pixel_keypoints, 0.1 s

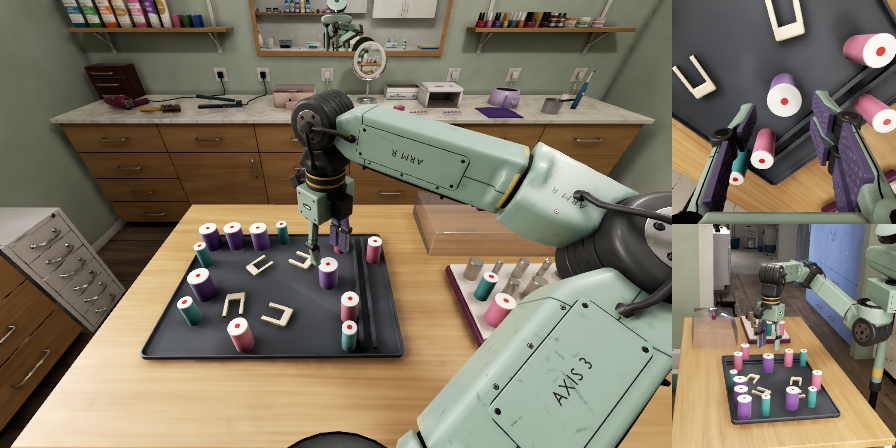R -16 48 517, 0 78 62, 70 -45 56, 52. Base. Camera 473, 0 -78 -63

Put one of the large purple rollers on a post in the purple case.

R490468518478556516503529515 B500500500
